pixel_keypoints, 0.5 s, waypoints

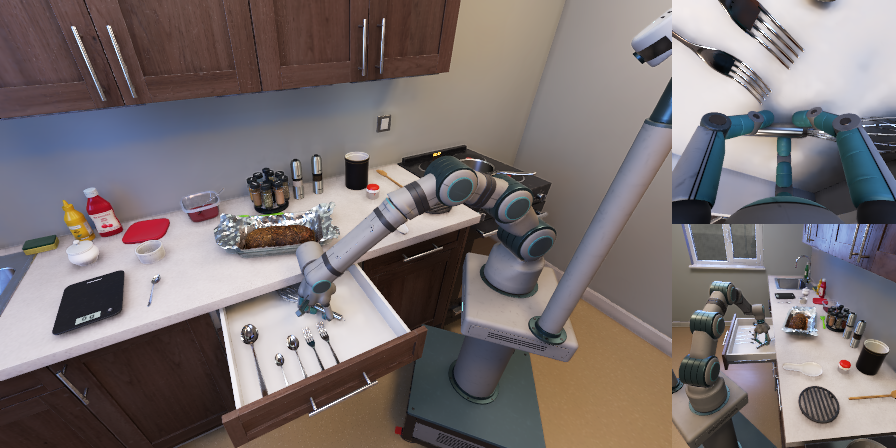R -54 306 1070, 6 73 68, -55 -54 63, 31, tips 0 -27 176, 21 12 175, -21 12 175. Camera 865, -2 -83 -55

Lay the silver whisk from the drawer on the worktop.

R480598502487631508482623495t500508497i490495496m510494496
